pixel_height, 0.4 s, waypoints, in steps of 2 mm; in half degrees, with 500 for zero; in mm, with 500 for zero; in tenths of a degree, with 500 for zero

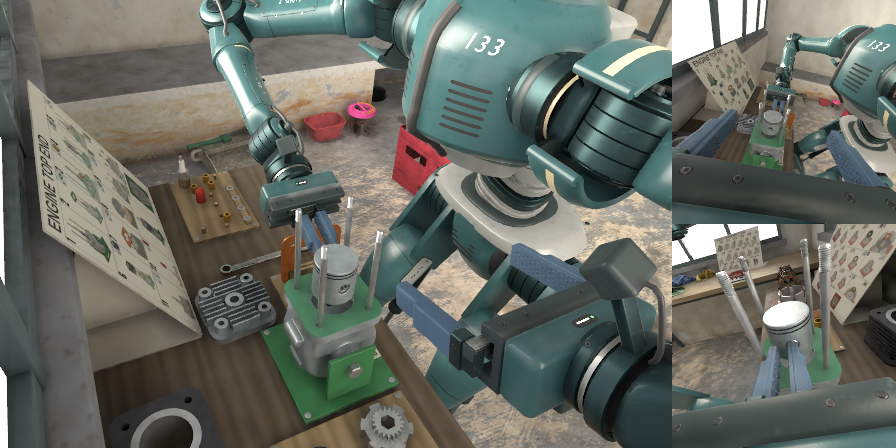R 20 467 511, 43 30 -85, -89 0 -45, 12. L 131 293 298, -44 26 86, 89 0 45, 110. Base. Camera 1366, 4 63 78, 100 -6 0

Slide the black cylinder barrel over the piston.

R323246450 L451285531493500496500 B500500500
